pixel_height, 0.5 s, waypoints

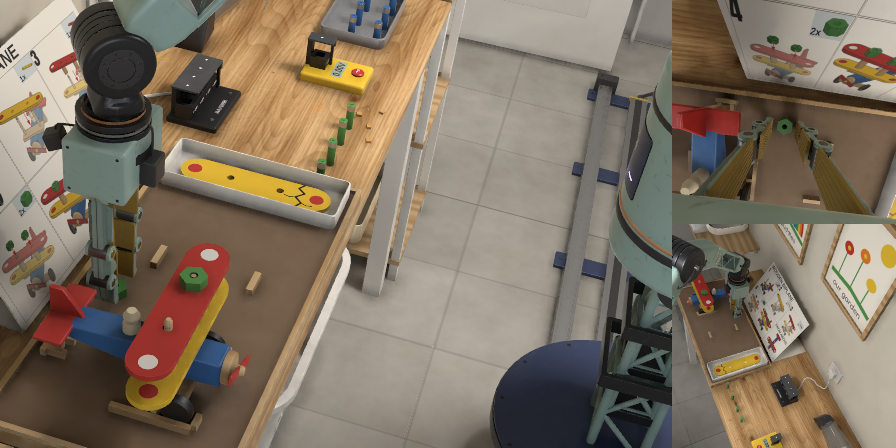R -176 1013 1112, 0 100 -1, 27 1 96, 46. Camera 1076, 7 63 78, 99 -12 0

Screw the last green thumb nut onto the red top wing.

R114279049500500500500
